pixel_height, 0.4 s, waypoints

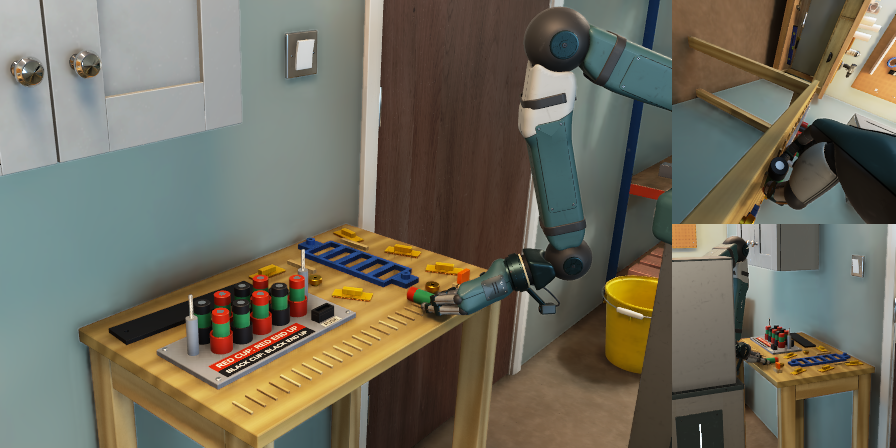R 187 611 1239, -67 40 62, -66 6 -75, 18, tips 15 24 124, 15 70 125, 7 44 74. Base. Camera 628, 1 35 93, 100 -2 0

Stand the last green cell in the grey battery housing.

R435301014500500500492t499504500i500492500m500500500 B500500500
